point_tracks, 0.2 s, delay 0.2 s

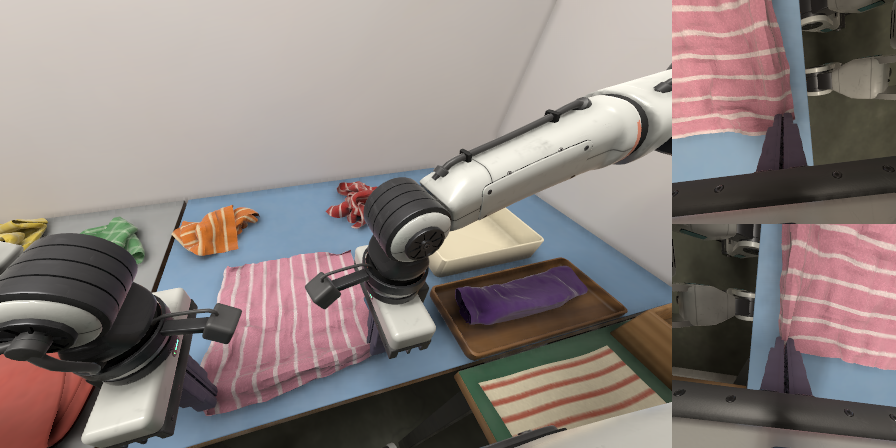R 65 192 391, 1 76 65, -24 -63 74, 2. L -181 240 336, 1 75 66, 25 64 -73, 2. Base. Head -15 42. Camera 438, 0 -74 -67
0: (384.6, 301.3, 0.313)
1: (377.8, 349.3, 0.383)
2: (372.8, 335.6, 0.399)
10: (163.2, 364.0, 0.257)
11: (203.0, 405.4, 0.328)
12: (205.3, 387.4, 0.344)
base: (0.000, 0.000, 0.000)
head: (-0.263, 0.732)

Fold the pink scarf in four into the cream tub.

0: (381.0, 265.2, 0.313)
1: (376.7, 324.5, 0.376)
2: (371.1, 311.2, 0.395)
10: (159.3, 315.5, 0.259)
11: (197.1, 374.7, 0.322)
12: (200.5, 356.6, 0.341)
head: (-0.264, 0.732)
